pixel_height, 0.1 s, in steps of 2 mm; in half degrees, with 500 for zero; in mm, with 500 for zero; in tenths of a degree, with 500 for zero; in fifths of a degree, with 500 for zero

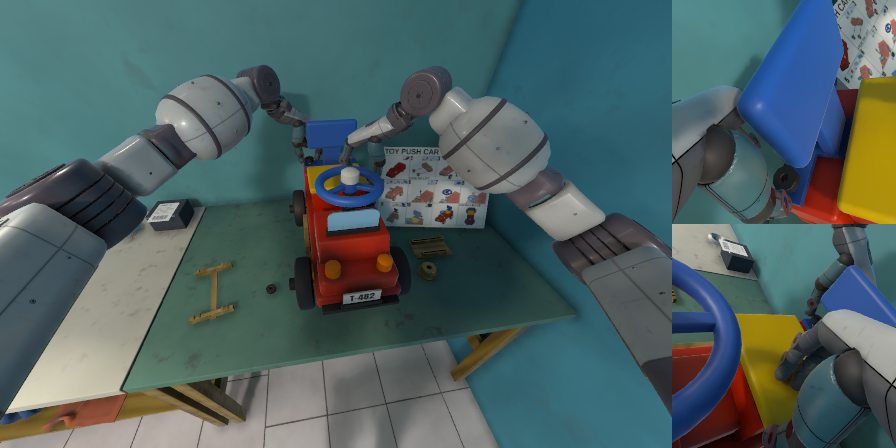R 71 316 568, -2 100 2, -81 -2 58, 51, tips 21 22 153, 34 94 154, 9 94 154. L -92 330 724, 6 100 -4, -65 1 -76, 13, tips 10 -36 153, 34 -82 154, 9 -56 88. Base. Head -9 41. Camera 1415, 0 66 75, 100 0 0

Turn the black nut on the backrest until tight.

R360177545498500498502t500500500i499502501m500501501 L308156542500500500503t512500499i489501500m500500499 B500500500 E499500
